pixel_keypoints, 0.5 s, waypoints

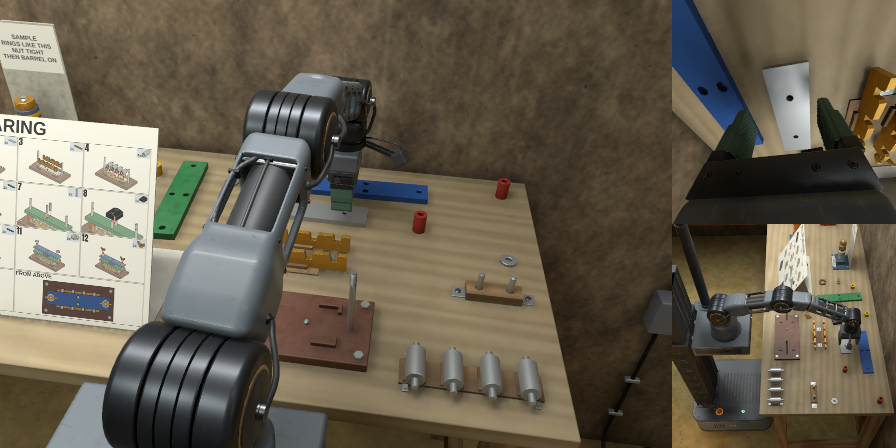R 15 -61 1112, -3 80 60, -12 59 -80, 75. Base. Camera 1522, 3 -80 -60

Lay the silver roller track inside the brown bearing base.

R483362497486427497478469497 B500500500
